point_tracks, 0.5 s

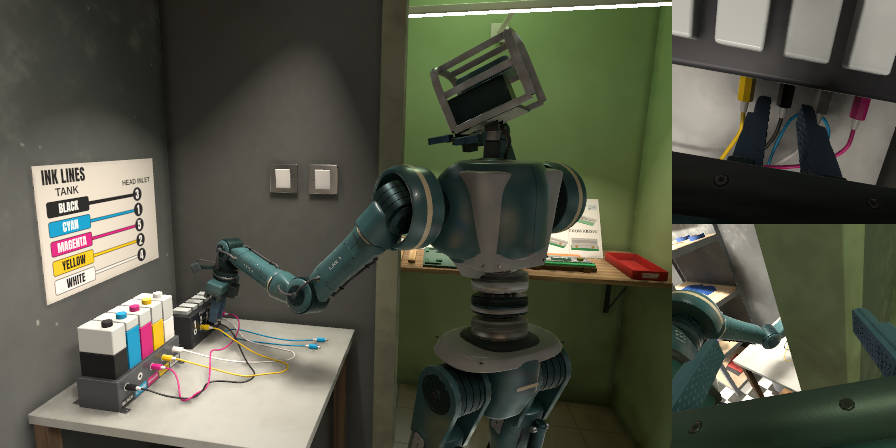R 323 -245 1367, -89 22 -41, -45 -17 88, 110. L -345 265 1324, -26 93 25, 25 -19 95, 24. Base. Camera 570, 1 -98 -18
0: (474.7, 134.8, 1.416)
1: (458.8, 140.6, 1.310)
2: (430.2, 140.2, 1.424)
10: (223.1, 277.4, 1.294)
11: (218.6, 312.3, 1.345)
12: (211.0, 318.0, 1.303)
base: (0.000, 0.000, 0.000)

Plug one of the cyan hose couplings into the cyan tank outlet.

0: (474.8, 134.7, 1.416)
1: (458.9, 140.5, 1.310)
2: (430.2, 140.1, 1.424)
10: (251.1, 274.2, 1.270)
11: (249.2, 309.5, 1.326)
12: (236.6, 312.8, 1.294)
